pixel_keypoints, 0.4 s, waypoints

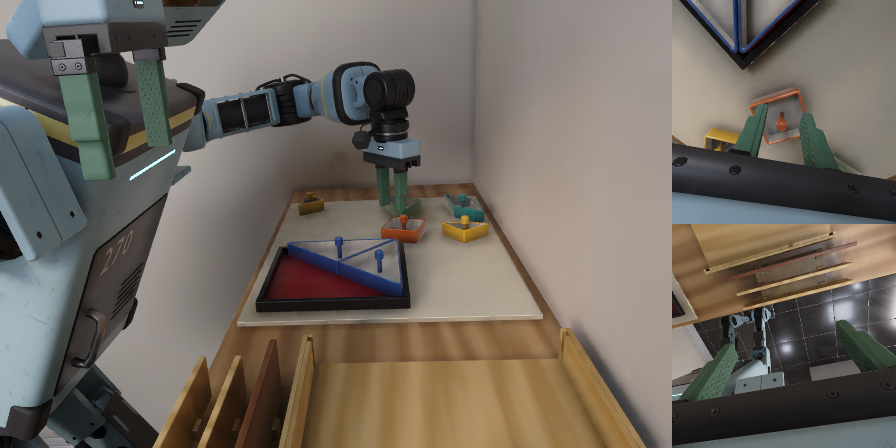R -164 -63 476, 6 94 32, -7 33 -94, 110. L 107 -43 1125, 6 95 31, -57 -23 79, 36. Base. Camera 1315, -6 -95 -32

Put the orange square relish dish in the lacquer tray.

R268146500 L564378521555466518577472524 B500500500
